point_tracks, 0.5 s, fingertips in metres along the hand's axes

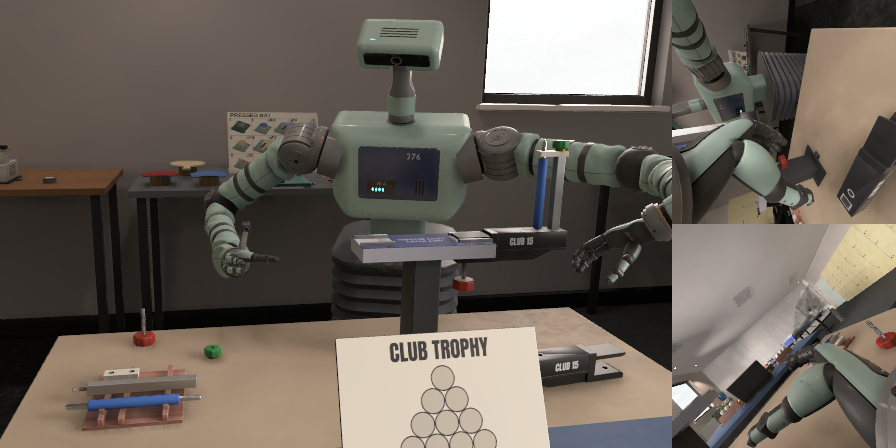R -158 78 1303, 80 2 -60, -60 8 -80, 81, tips 13 -10 103, 18 89 104, 3 90 105. L 446 83 1106, -66 75 -6, 33 21 -92, 63, tips 13 -2 105, 18 -78 106, 4 -78 105. Base. Camera 498, 2 -98 -22
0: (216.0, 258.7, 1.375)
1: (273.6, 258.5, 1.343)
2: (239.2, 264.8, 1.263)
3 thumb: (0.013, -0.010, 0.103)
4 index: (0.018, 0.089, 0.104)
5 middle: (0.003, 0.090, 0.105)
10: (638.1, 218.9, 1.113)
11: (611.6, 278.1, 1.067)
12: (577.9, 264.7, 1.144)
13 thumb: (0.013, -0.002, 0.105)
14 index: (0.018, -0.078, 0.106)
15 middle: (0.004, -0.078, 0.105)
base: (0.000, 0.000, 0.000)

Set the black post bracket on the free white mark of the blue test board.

0: (216.0, 258.7, 1.375)
1: (273.6, 258.6, 1.343)
2: (239.2, 264.9, 1.263)
10: (621.8, 269.7, 1.100)
11: (593.5, 331.5, 1.056)
12: (561.3, 314.3, 1.132)
14 index: (0.018, -0.078, 0.105)
15 middle: (0.004, -0.077, 0.105)
